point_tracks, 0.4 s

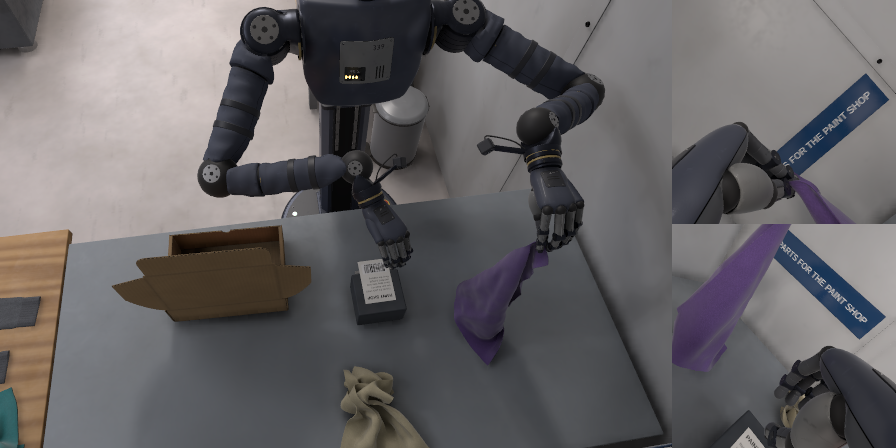R 139 68 1109, 15 74 66, 50 52 -69, 26, tips 15 26 124, 21 67 125, 4 67 125, -13 68 121, -28 70 109. L 378 37 885, 7 93 36, -1 -36 93, 0, tips 13 -46 125, 22 -50 126, 4 -49 126, -12 -47 121, -28 -49 109. Base. Camera 1196, 3 -49 -87
0: (391.8, 213.4, 1.030)
1: (389.8, 247.1, 1.125)
2: (401.6, 258.4, 1.093)
3: (0.015, 0.026, 0.124)
4: (0.021, 0.067, 0.125)
5: (0.004, 0.067, 0.125)
6: (-0.013, 0.068, 0.121)
7: (-0.028, 0.070, 0.109)
10: (548.0, 180.0, 0.842)
11: (540.1, 241.1, 0.894)
12: (544.6, 245.5, 0.875)
13: (0.013, -0.046, 0.125)
14: (0.022, -0.050, 0.126)
15: (0.004, -0.049, 0.126)
16: (-0.012, -0.047, 0.121)
17: (-0.028, -0.049, 0.109)
base: (0.000, 0.000, 0.000)

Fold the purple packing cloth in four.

0: (391.7, 213.4, 1.030)
1: (389.8, 247.1, 1.125)
2: (401.6, 258.3, 1.093)
5: (0.004, 0.068, 0.125)
10: (553.5, 144.3, 0.805)
11: (549.5, 213.1, 0.843)
12: (554.2, 215.8, 0.824)
13: (0.020, -0.081, 0.106)
14: (0.019, -0.029, 0.116)
15: (0.005, -0.039, 0.120)
